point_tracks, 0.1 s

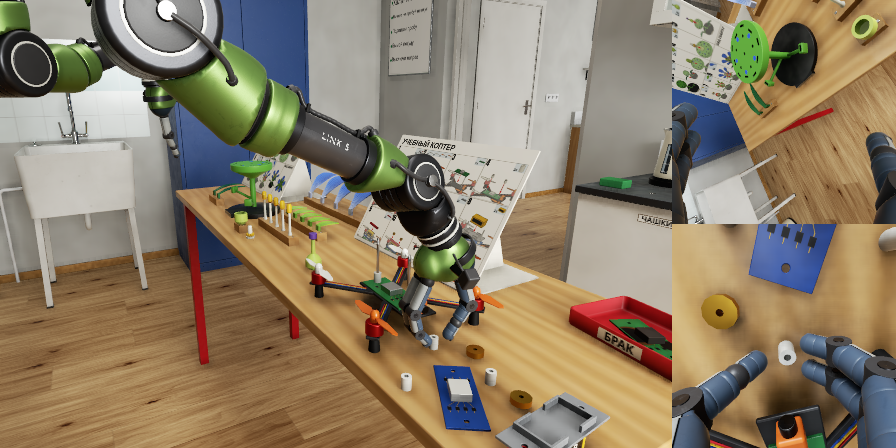R 149 161 676, -5 96 26, -95 3 -30, 26, tips 0 -22 145, 12 21 146, -12 21 146. L -389 -247 1173, 22 48 85, -21 87 -44, 126, tips 0 75 145, 12 -74 147, -12 -74 147. Base. Camera 1148, -1 -96 -27
0: (444.2, 254.4, 0.645)
1: (448.4, 329.0, 0.683)
2: (421.3, 332.0, 0.669)
3: (0.000, -0.022, 0.145)
4: (0.012, 0.021, 0.146)
5: (-0.012, 0.021, 0.146)
10: (159.9, 94.5, 1.071)
11: (174.9, 150.5, 1.141)
12: (194.9, 106.6, 1.206)
13: (0.000, 0.075, 0.145)
14: (0.012, -0.074, 0.147)
15: (-0.012, -0.074, 0.147)
base: (0.000, 0.000, 0.000)

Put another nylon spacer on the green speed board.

0: (444.1, 258.2, 0.646)
1: (448.5, 332.4, 0.684)
2: (421.3, 335.5, 0.670)
3: (0.000, -0.022, 0.146)
10: (159.8, 94.4, 1.071)
11: (174.8, 150.5, 1.141)
12: (194.8, 106.5, 1.205)
